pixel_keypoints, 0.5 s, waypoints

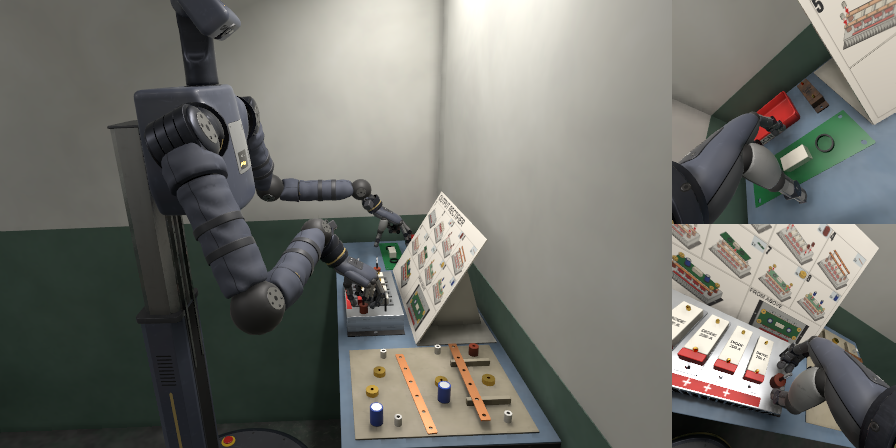R 69 195 1127, 5 91 41, 99 2 -16, 32, tips 14 24 125, 23 70 126, 6 71 125, -10 40 58, -22 40 53. L 197 67 1574, 4 95 32, -100 4 1, 94, tips 15 8 124, 24 -101 125, 6 -101 125, -10 -40 66, -22 -39 60. Base. Camera 1475, -4 -95 -32

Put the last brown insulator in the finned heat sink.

R541547411529614415554614418t500499500i500501500m500500501r500500505l500500504 L555479500540528500570526500t500500500i500500500m500499500r500500499l500500500 B500500500
